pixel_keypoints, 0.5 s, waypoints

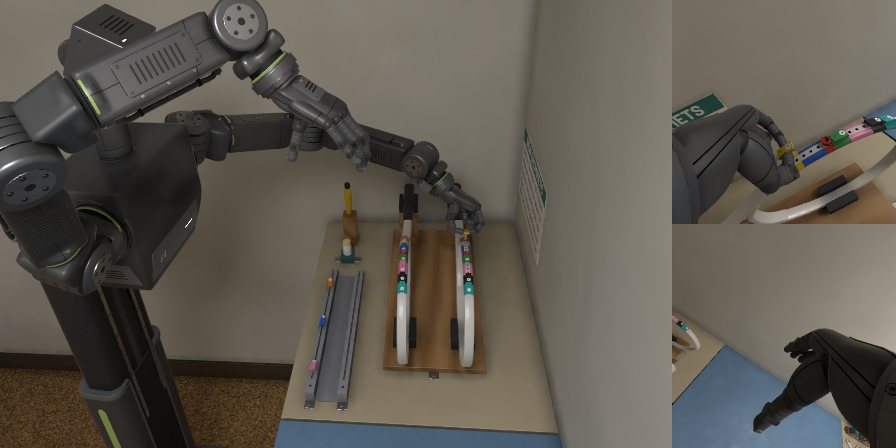R -12 -91 808, 8 83 56, 97 6 -22, 81, tips 13 -10 103, 18 89 104, 3 90 105, -11 90 102, -24 88 86. L 298 25 1363, 8 97 24, -99 4 16, 3, tips 16 -27 90, 16 -47 91, 5 -38 53, -9 -36 47, -18 -35 43. Base. Camera 1097, -8 -83 -56

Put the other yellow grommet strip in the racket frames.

R482270500455396500527400500 L626446506625523505632523506t501495498i501507496m500500500r500501500l500500500 B500500500
